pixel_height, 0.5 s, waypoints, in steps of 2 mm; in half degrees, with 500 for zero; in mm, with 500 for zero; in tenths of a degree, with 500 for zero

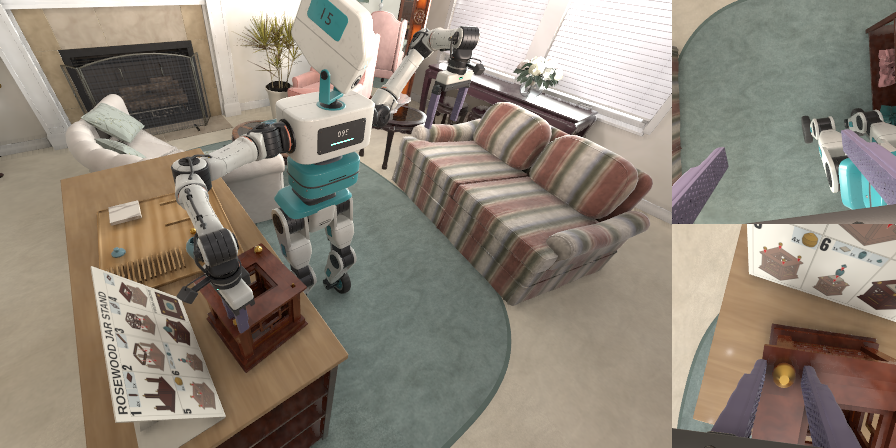R -200 701 409, 0 100 0, -69 0 72, 40. L 404 450 1072, 0 100 0, -82 0 -58, 128. Base. Camera 1716, 4 67 74, 100 -6 0

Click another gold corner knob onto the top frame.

R234308530500500500500 B500500500
